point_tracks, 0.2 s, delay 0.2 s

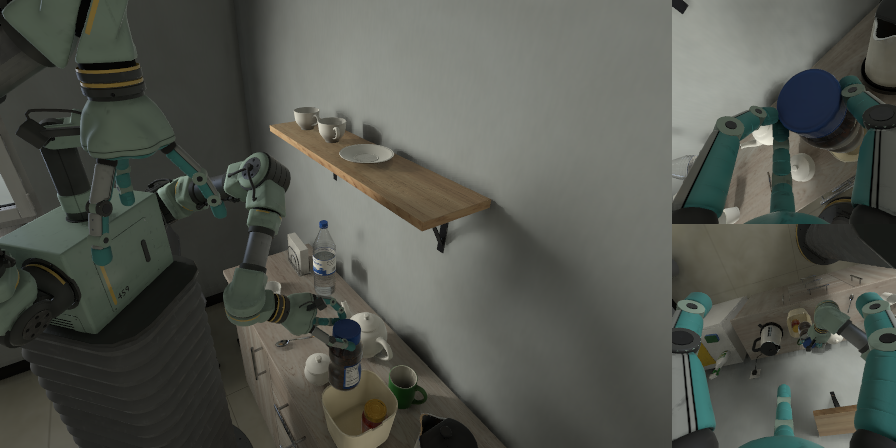R -232 -9 480, 0 86 51, 25 -49 83, 142, tips 0 -82 147, 71 41 147, -71 41 147. L 8 227 881, 80 30 51, 28 58 -77, 44, tips 0 67 150, 8 -10 148, -6 -8 147. Camera 1008, 0 -86 -51
0: (123.6, 121.2, 0.418)
1: (101.7, 252.0, 0.412)
2: (187.6, 189.2, 0.547)
3: (0.000, -0.082, 0.147)
4: (0.071, 0.041, 0.147)
5: (-0.071, 0.041, 0.147)
10: (294.1, 311.4, 0.819)
11: (342.6, 331.9, 0.856)
12: (334.8, 310.5, 0.906)
13: (0.000, 0.067, 0.150)
14: (0.008, -0.010, 0.148)
15: (-0.006, -0.008, 0.147)

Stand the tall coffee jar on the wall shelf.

0: (122.5, 120.2, 0.419)
1: (100.8, 250.8, 0.412)
2: (186.8, 188.5, 0.548)
10: (294.7, 262.9, 0.796)
11: (343.9, 287.0, 0.829)
12: (339.6, 271.7, 0.868)
13: (0.000, 0.045, 0.152)
14: (0.003, -0.002, 0.143)
15: (0.002, 0.008, 0.140)
